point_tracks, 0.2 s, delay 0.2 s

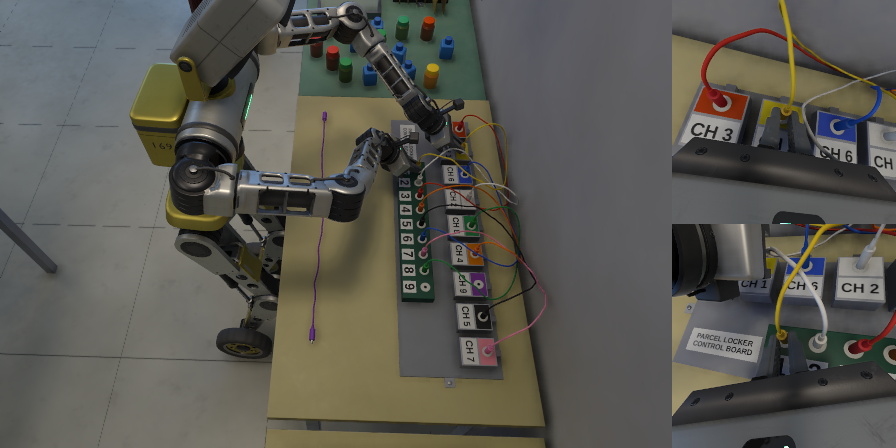R 224 -164 1461, 65 20 73, 31 81 -50, 12. L 360 -225 1501, 69 40 61, -3 85 -52, 12. Base. Camera 1205, 0 -53 -85
0: (389.7, 152.5, 1.374)
1: (412.0, 161.0, 1.469)
2: (416.3, 169.5, 1.453)
10: (435.3, 124.7, 1.428)
11: (459.3, 150.1, 1.492)
12: (458.2, 141.6, 1.509)
base: (0.000, 0.000, 0.000)

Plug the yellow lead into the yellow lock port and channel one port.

0: (390.9, 151.7, 1.370)
1: (413.0, 162.6, 1.465)
2: (415.7, 167.9, 1.455)
10: (436.8, 123.7, 1.424)
11: (459.3, 148.2, 1.494)
12: (458.7, 142.9, 1.505)
